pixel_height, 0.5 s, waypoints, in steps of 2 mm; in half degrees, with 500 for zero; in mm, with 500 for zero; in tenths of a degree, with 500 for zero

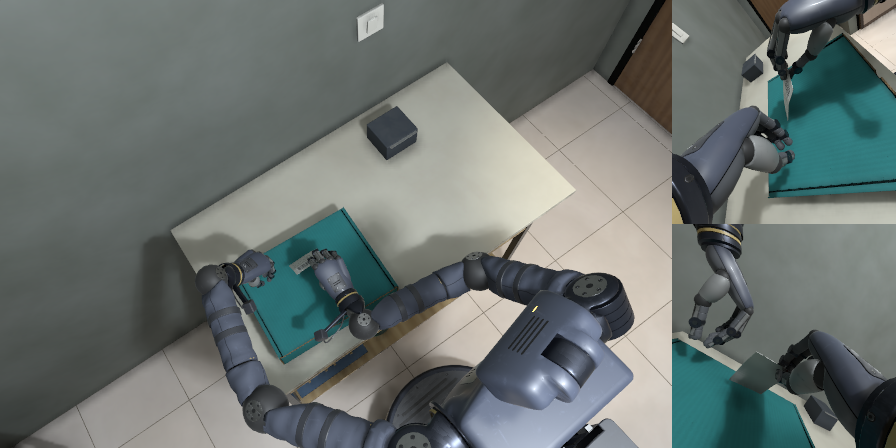R -142 1336 500, -40 65 65, -34 -76 55, 0, tips 15 43 123, 20 54 125, 4 54 125, -13 49 122, -27 51 110. L -276 1363 465, -1 100 1, -69 0 -72, 7, tips 15 -36 125, 21 -57 126, 4 -58 126, -12 -58 122, -27 -60 109. Base. Camera 2336, -6 91 41, 100 6 0

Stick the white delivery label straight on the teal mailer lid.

R314262498t501506498i500494497m500497499r500500500l500500500 L264279486500500500499t500499500i500499500m500500500r500500500l500500500 B500500500
